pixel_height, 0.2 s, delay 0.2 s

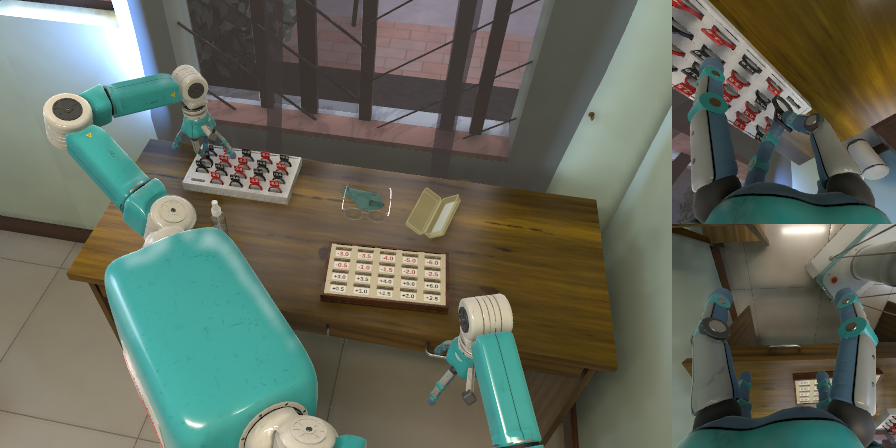R 238 1016 519, 0 100 0, -53 0 85, 126, tips 0 -73 123, 72 0 123, 0 72 123, -72 0 123. L -345 1047 1187, 0 100 0, -19 0 -98, 0, tips 0 6 123, 80 0 120, 0 -7 123, -81 0 120. Base. Camera 1197, 0 75 67, 100 0 0

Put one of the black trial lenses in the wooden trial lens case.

R462379182500500500500i500500500 L234160164499499500500t500491495i499500501m500510494r504500501 B500500500
